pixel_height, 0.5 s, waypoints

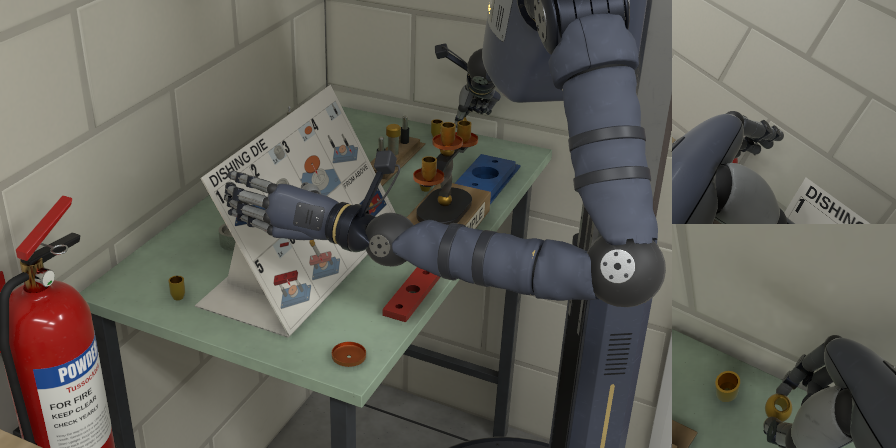R 268 926 2000, -31 94 16, 45 0 89, 11, tips 15 29 124, 16 65 125, 7 44 64, -9 41 57, -21 41 52. L -108 685 1261, -42 18 89, 88 32 35, 96, tips 15 12 123, 21 -106 124, 4 -106 125, -13 -107 122, -28 -104 102. Base. Camera 989, -1 51 86, 100 2 0

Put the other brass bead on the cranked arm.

R422098125499480500489t501513496i502487496m500501499r499501499l500501499 L270183303 B500500500
